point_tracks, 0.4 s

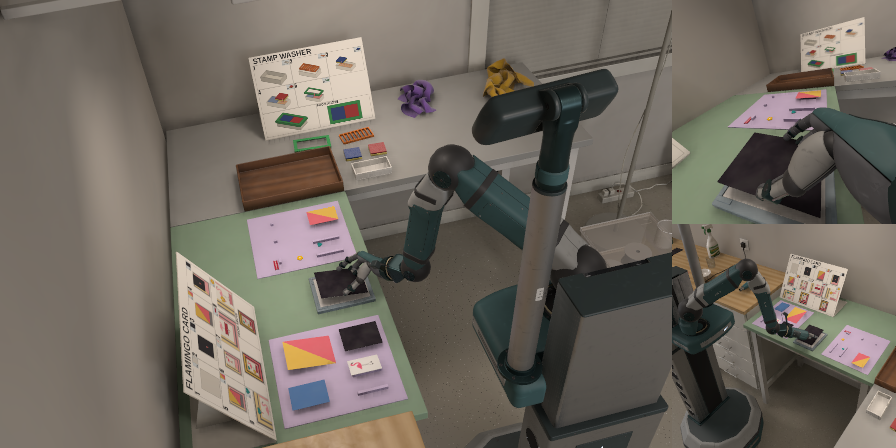R 22 153 1806, -72 60 34, -18 -65 74, 52, tips 15 2 125, 16 93 126, 6 45 63. Base. Camera 1360, -9 -74 -67
0: (375.3, 253.0, 1.765)
1: (345.5, 287.7, 1.780)
2: (340.4, 269.2, 1.833)
3: (0.015, 0.002, 0.125)
4: (0.016, 0.093, 0.126)
5: (0.006, 0.045, 0.063)
base: (0.000, 0.000, 0.000)

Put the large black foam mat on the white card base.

0: (375.3, 257.4, 1.778)
1: (345.1, 289.9, 1.798)
2: (341.2, 275.4, 1.840)
3: (0.015, 0.013, 0.125)
4: (0.016, 0.083, 0.127)
5: (0.006, 0.044, 0.063)
